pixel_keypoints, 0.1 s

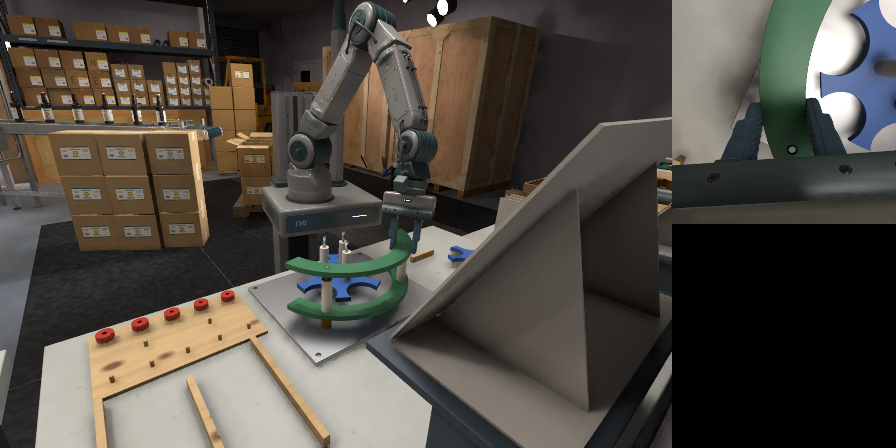R 155 51 771, -10 98 16, -92 -15 36, 38. Base. Camera 470, 2 -93 -36

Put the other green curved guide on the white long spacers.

R573457503570536511562533493 B500500500
